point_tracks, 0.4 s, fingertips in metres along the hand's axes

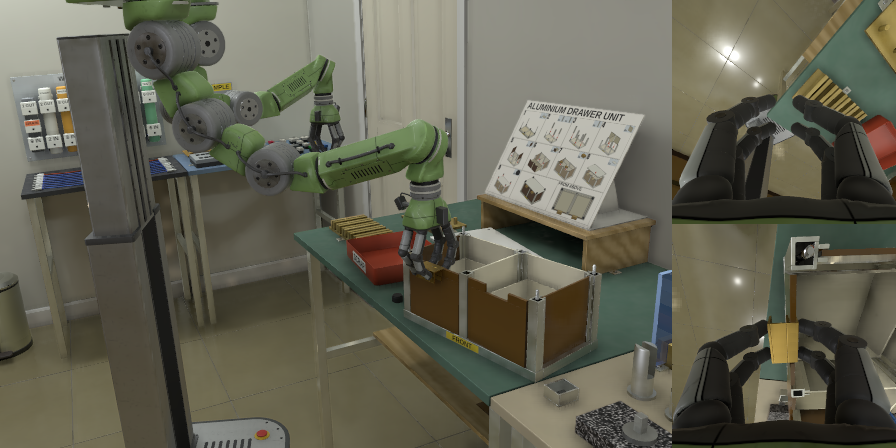R 188 88 1254, 10 95 30, 82 -25 52, 27, tips 18 -22 145, 18 21 145, -18 22 146, -18 -22 145. L -29 -230 1990, 6 95 31, 87 10 -49, 18, tips 18 17 146, 18 -17 146, -18 -17 146, -18 17 147. Base. Camera 621, -6 -95 -30
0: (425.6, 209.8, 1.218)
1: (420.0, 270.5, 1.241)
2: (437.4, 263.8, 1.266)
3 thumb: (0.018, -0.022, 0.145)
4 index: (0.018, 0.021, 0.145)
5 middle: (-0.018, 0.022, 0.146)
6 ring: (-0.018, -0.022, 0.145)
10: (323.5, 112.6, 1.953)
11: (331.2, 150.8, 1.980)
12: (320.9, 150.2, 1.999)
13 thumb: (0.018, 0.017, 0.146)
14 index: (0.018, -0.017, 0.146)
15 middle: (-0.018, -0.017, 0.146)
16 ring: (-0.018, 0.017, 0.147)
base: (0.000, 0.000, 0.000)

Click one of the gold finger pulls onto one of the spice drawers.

0: (425.6, 204.8, 1.217)
1: (419.0, 266.1, 1.239)
2: (438.4, 258.6, 1.267)
3 thumb: (0.018, -0.025, 0.145)
4 index: (0.018, 0.025, 0.145)
5 middle: (-0.018, 0.025, 0.146)
6 ring: (-0.018, -0.025, 0.145)
10: (324.1, 112.8, 1.953)
11: (331.8, 151.0, 1.980)
12: (321.4, 150.4, 1.999)
14 index: (0.018, -0.017, 0.147)
16 ring: (-0.018, 0.016, 0.146)
